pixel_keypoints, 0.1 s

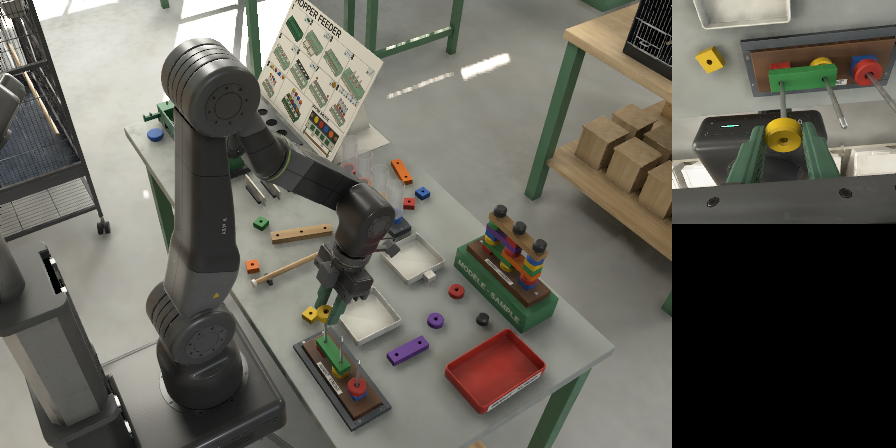R -16 160 1244, -30 79 54, 53 61 -59, 32. Base. Camera 1143, 1 -70 -71

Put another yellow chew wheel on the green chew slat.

R510556502487623495493635510 B500500500
